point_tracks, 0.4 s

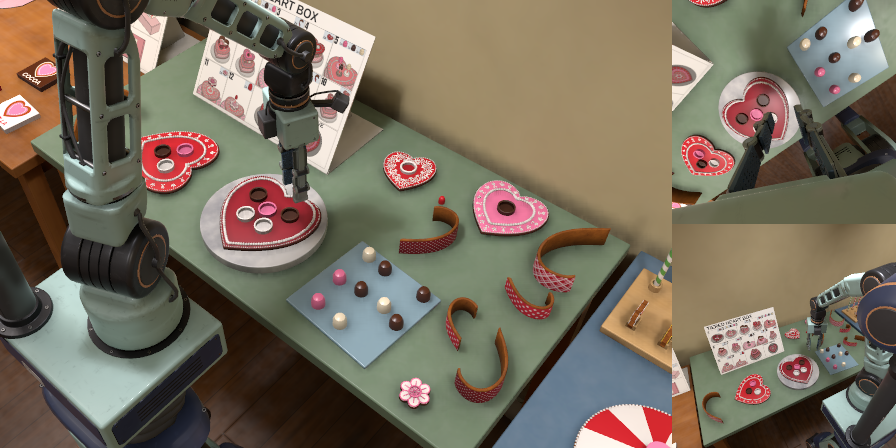R -72 -73 1273, 0 67 74, 41 68 -61, 38. Base. Camera 1074, -1 -67 -74
0: (290.5, 128.6, 1.184)
1: (287.5, 170.8, 1.290)
2: (299.9, 192.0, 1.255)
base: (0.000, 0.000, 0.000)

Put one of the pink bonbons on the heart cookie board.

0: (317.1, 179.7, 1.206)
1: (314.3, 216.5, 1.314)
2: (322.9, 239.7, 1.277)
